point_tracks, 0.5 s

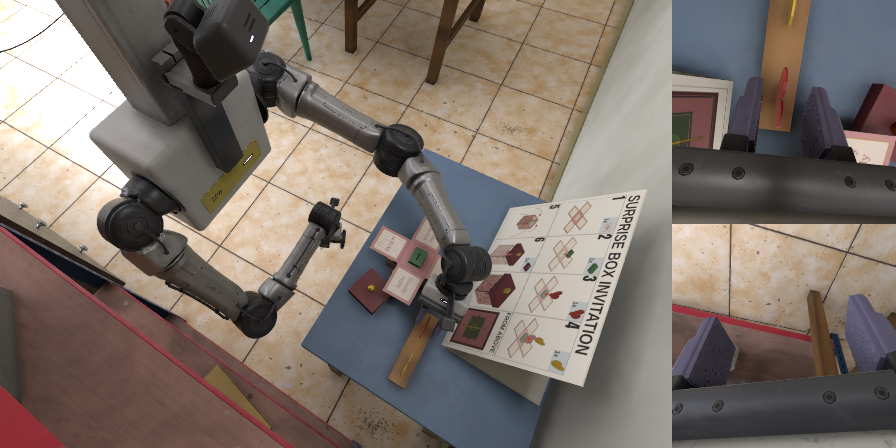R -31 55 1191, 1 43 90, 100 8 -5, 94. L 213 219 818, -28 80 53, -85 -46 26, 34. Base. Camera 1687, -4 -45 -89
0: (324.4, 224.4, 1.082)
1: (308.4, 238.3, 1.193)
2: (342.8, 241.4, 1.188)
10: (453.0, 281.9, 0.754)
11: (418.3, 313.7, 0.825)
12: (440.3, 326.5, 0.811)
base: (0.000, 0.000, 0.000)

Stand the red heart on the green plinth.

0: (324.3, 224.4, 1.082)
1: (308.3, 238.3, 1.193)
2: (342.7, 241.4, 1.188)
10: (446.9, 290.3, 0.783)
11: (418.0, 322.7, 0.851)
12: (431.8, 330.6, 0.841)
